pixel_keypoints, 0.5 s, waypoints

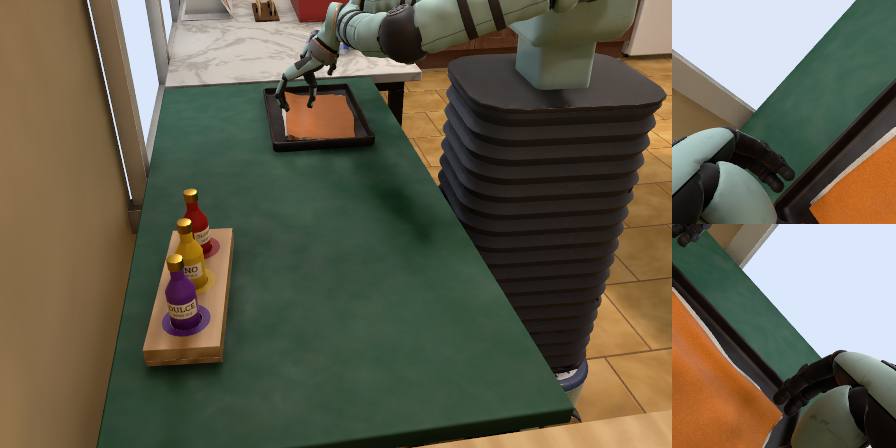R -42 -387 1522, -14 84 53, -98 -3 -21, 40, tips 13 13 105, 18 65 105, 4 66 106. L -84 -266 1343, 0 83 56, 98 -10 14, 39, tips 13 -14 104, 18 -65 105, 4 -65 105. Base. Camera 604, 0 -83 -55

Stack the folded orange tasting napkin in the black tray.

R492161485503235487477235488t501500501i500499500m500499500 L491198482506281483477283482t500501500i500499500m500500500 B500500500
